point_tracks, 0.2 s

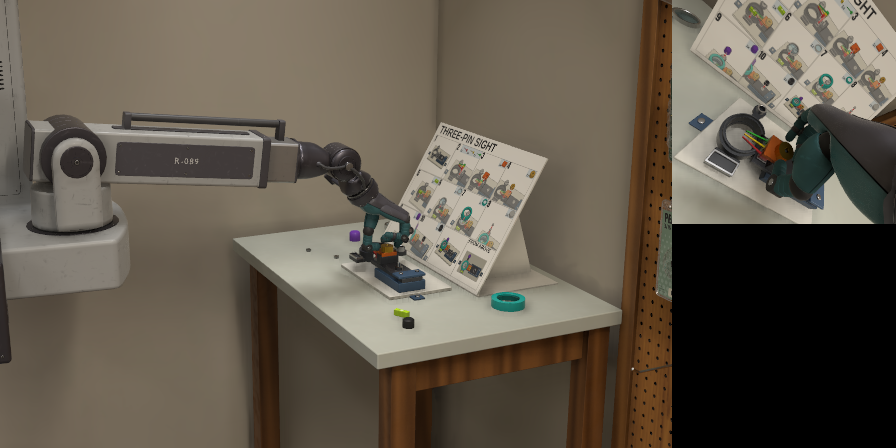R 105 56 2249, 0 96 28, 92 -11 36, 14, tips 17 24 104, 17 71 106, 6 36 87, -8 31 78, -18 32 70. Base. Camera 733, 0 -96 -28
0: (387.0, 193.4, 2.216)
1: (378.8, 251.1, 2.243)
2: (393.8, 249.2, 2.255)
3: (0.017, 0.024, 0.104)
4: (0.017, 0.071, 0.106)
5: (0.006, 0.036, 0.087)
6: (-0.008, 0.031, 0.078)
7: (-0.018, 0.032, 0.070)
base: (0.000, 0.000, 0.000)

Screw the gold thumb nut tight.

0: (387.1, 194.0, 2.215)
1: (378.9, 251.7, 2.242)
2: (393.7, 249.6, 2.256)
5: (0.006, 0.036, 0.086)
6: (-0.009, 0.031, 0.077)
7: (-0.018, 0.032, 0.071)
